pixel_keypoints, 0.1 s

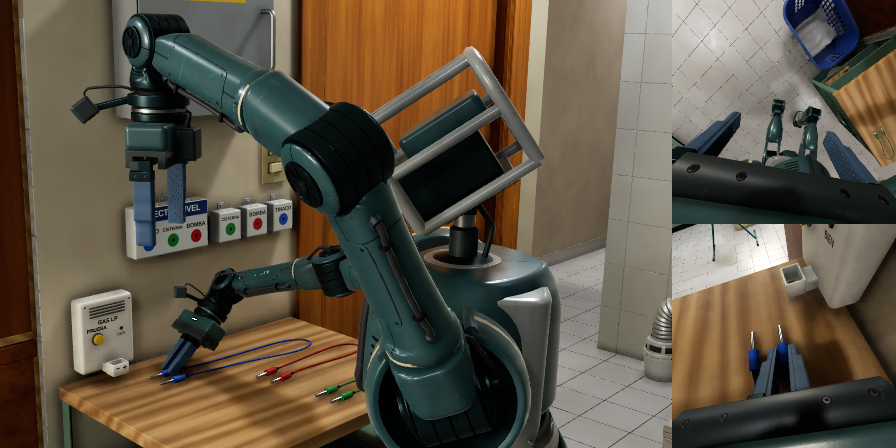R -337 294 1779, -54 77 -33, -67 -16 72, 13. L -203 0 1021, -2 98 22, 10 -21 97, 110. Base. Camera 690, 2 -98 -21

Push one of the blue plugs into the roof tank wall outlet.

R372630496340702499335698494 L324345500
